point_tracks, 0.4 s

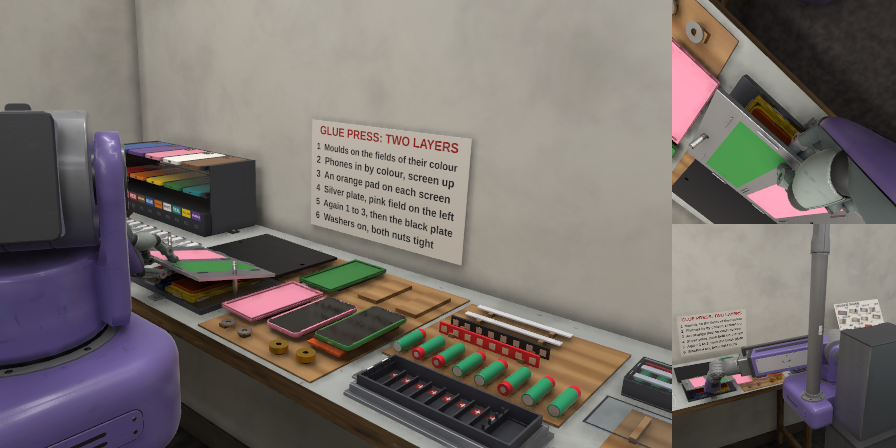R -297 52 1131, 64 -4 76, -11 98 14, 2, tips 18 60 114, 23 77 123, 6 76 123, -8 29 64, -17 31 56. Base. Camera 1237, 2 -96 -27
0: (112.7, 256.6, 1.040)
1: (173.4, 245.5, 1.130)
2: (172.6, 257.2, 1.133)
3: (0.018, 0.060, 0.114)
4: (0.023, 0.077, 0.123)
5: (0.006, 0.076, 0.123)
6: (-0.008, 0.029, 0.064)
7: (-0.017, 0.031, 0.056)
base: (0.000, 0.000, 0.000)

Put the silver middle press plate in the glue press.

0: (107.4, 247.1, 1.037)
1: (168.2, 254.3, 1.128)
2: (164.9, 264.8, 1.127)
3: (0.018, 0.067, 0.109)
4: (0.023, 0.070, 0.123)
5: (0.006, 0.067, 0.122)
6: (-0.008, 0.028, 0.063)
7: (-0.016, 0.031, 0.057)
